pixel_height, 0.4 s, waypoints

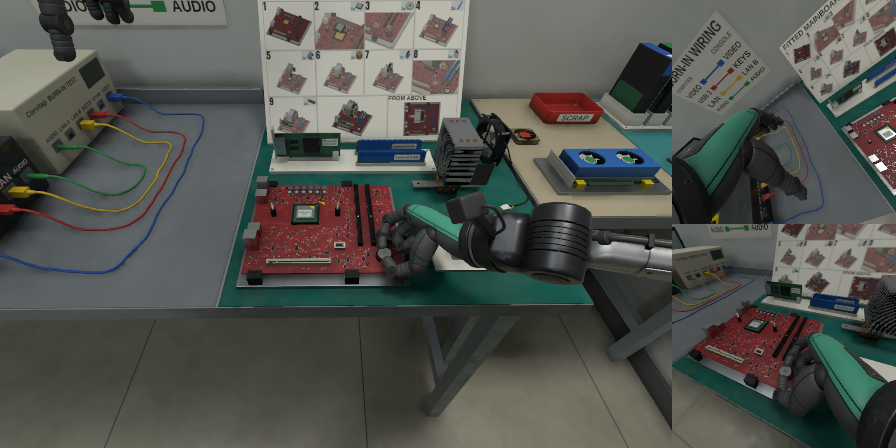R 66 379 298, -62 78 -5, -13 -3 99, 6, tips 18 32 106, 18 63 107, 7 44 64, -10 42 57, -22 41 52. L -243 103 376, 0 100 0, 2 0 -100, 96, tips 15 12 123, 21 -106 124, 4 -106 125, -12 -107 122, -28 -104 102. Base. Camera 402, 0 72 70, 100 -1 0

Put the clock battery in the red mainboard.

R379256022503510500494t500503499i501497498m500500500r499499500l501499501 L094026299 B500500500
